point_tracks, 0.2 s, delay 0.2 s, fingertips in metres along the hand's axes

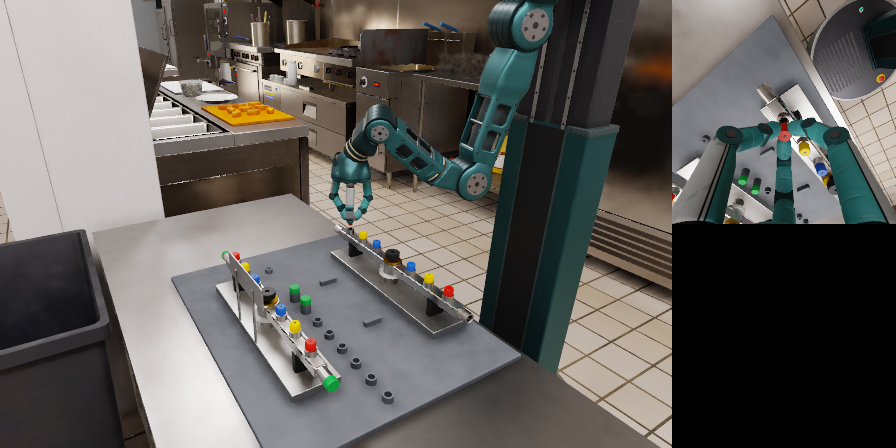R 35 -20 1135, -1 91 41, 83 24 -51, 11, tips 0 -13 151, 12 7 151, -12 7 151. Base. Camera 571, 0 -91 -41
0: (350.3, 167.1, 1.085)
1: (344.1, 213.4, 1.142)
2: (354.8, 216.3, 1.127)
3 thumb: (0.000, -0.013, 0.151)
4 index: (0.012, 0.007, 0.151)
5 middle: (-0.012, 0.007, 0.151)
base: (0.000, 0.000, 0.000)

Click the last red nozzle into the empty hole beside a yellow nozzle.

0: (349.4, 175.2, 1.095)
1: (339.4, 219.8, 1.158)
2: (358.5, 225.0, 1.129)
3 thumb: (0.000, 0.018, 0.129)
4 index: (-0.027, -0.015, 0.114)
5 middle: (0.026, -0.015, 0.114)
